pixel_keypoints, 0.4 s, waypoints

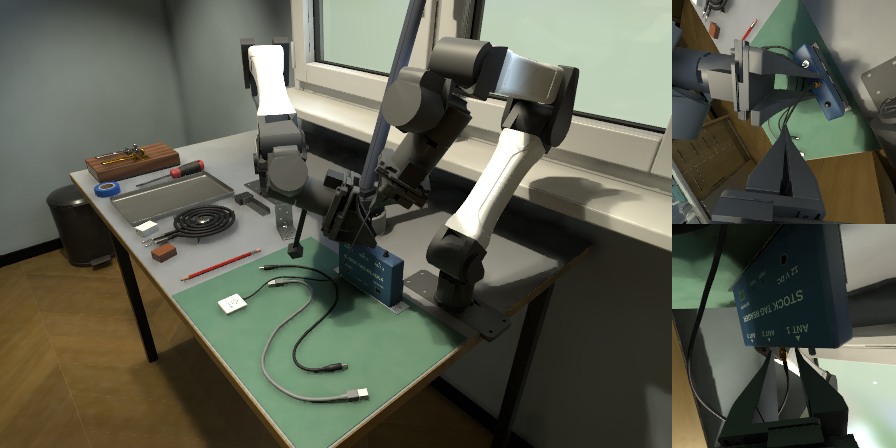R 60 26 776, 94 33 12, 6 -49 87, 28. L 60 -32 693, -51 73 45, 85 50 14, 0. Camera 513, -1 -87 -49

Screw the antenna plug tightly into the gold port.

R469486504533525516532517485 L582376500542473500531464500
